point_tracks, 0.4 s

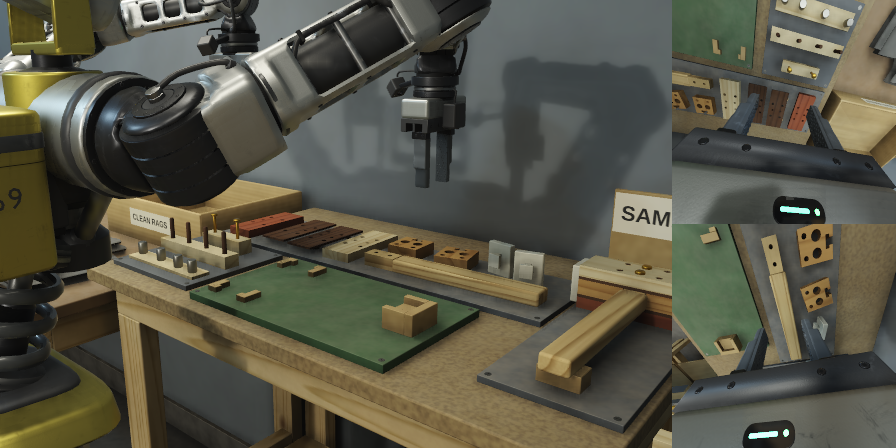R 149 -73 1004, 1 97 25, 64 -20 74, 48. L -162 -174 1135, 1 97 26, -75 -16 65, 67. Base. Camera 1220, -1 -97 -26
0: (433.7, 96.4, 0.973)
1: (419.7, 179.1, 0.979)
2: (443.1, 172.4, 1.029)
10: (238.7, 52.0, 1.104)
11: (226.1, 121.7, 1.163)
12: (258.9, 124.8, 1.107)
base: (0.000, 0.000, 0.000)

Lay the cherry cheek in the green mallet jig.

0: (445.8, 139.9, 0.973)
1: (431.7, 222.3, 0.978)
2: (454.6, 213.6, 1.028)
10: (250.5, 87.4, 1.191)
11: (238.4, 150.6, 1.250)
12: (269.1, 154.9, 1.193)
